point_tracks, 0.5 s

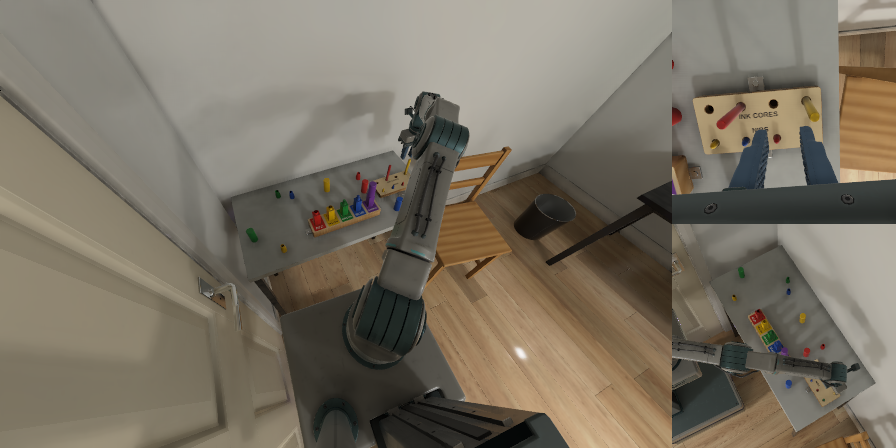R 299 -291 966, -4 50 86, 92 -31 23, 28. Base. Head -19 55. Camera 774, 0 -57 -82
0: (415.9, 129.6, 0.863)
1: (401.2, 155.3, 0.961)
2: (410.8, 152.6, 0.972)
base: (0.000, 0.000, 0.000)
head: (-0.330, 0.966)

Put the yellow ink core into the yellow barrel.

0: (420.7, 128.2, 0.878)
1: (405.8, 153.5, 0.977)
2: (415.3, 150.7, 0.988)
